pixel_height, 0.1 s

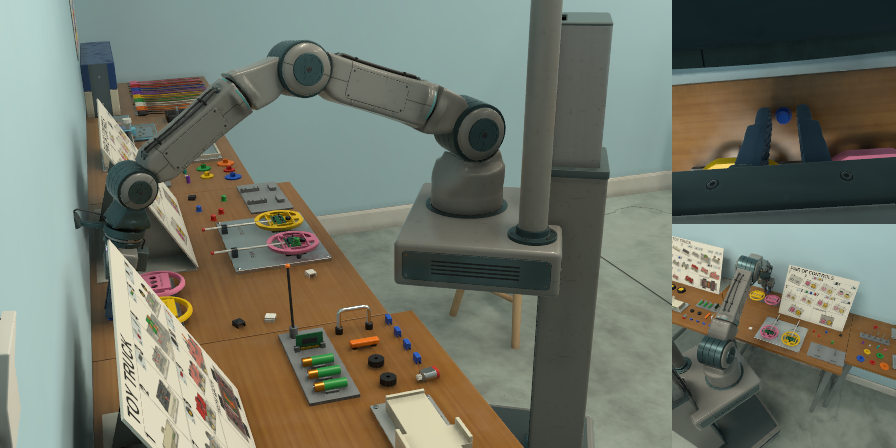R -408 652 1283, -26 96 -9, -28 1 96, 22. Base. Camera 674, -1 37 93, 100 3 0

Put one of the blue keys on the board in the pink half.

R110308018500500500500
